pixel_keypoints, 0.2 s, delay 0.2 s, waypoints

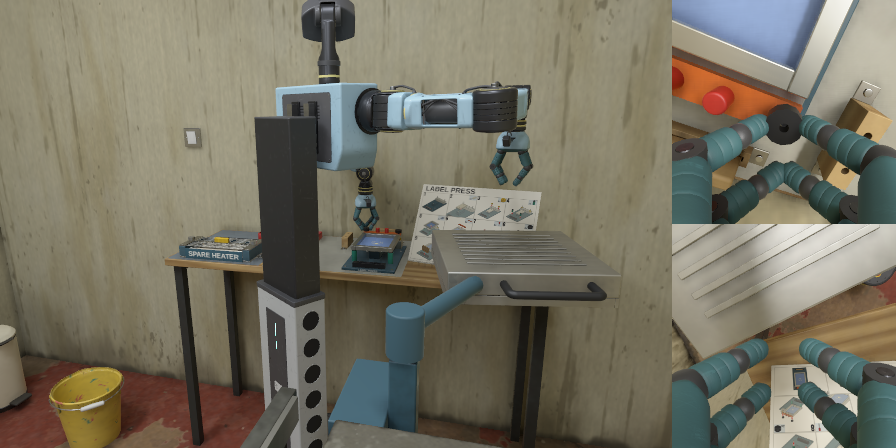R 486 -123 1309, 2 97 25, -85 -12 51, 21, tips 19 -18 131, 19 18 131, -19 18 131, -19 -18 131. L 121 9 1914, 2 97 25, -100 4 -8, 18, tips 19 17 130, 19 -17 131, -19 -5 127, -19 5 127. Base. Camera 1426, -2 -97 -25

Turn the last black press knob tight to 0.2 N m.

R675368499678433501667432498t500501500i500500500m500499500r500501500 L527459499522503495532500504t500503500i500497500m500496500r500504500 B500500500
